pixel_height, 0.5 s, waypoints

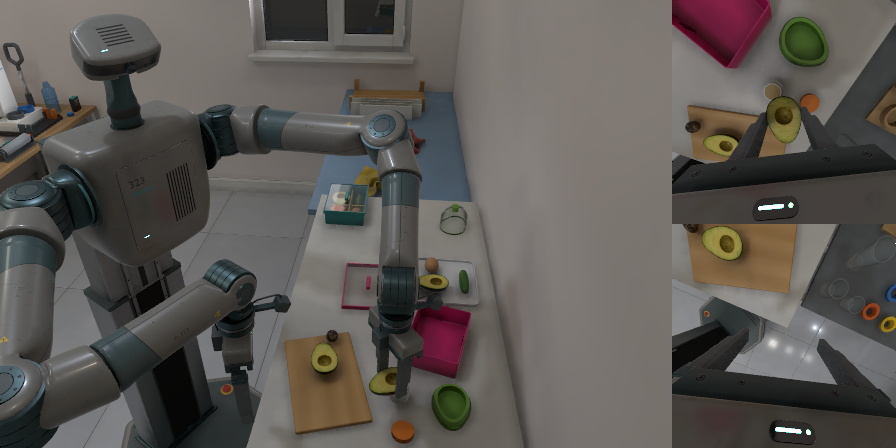R -186 813 651, 0 100 0, 14 0 -99, 128. L 104 887 725, 0 100 0, 47 0 -88, 61. Base. Camera 989, -1 56 83, 100 2 0

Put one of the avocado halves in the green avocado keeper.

R246386176500500500500 L441375102500423500498 B500500500
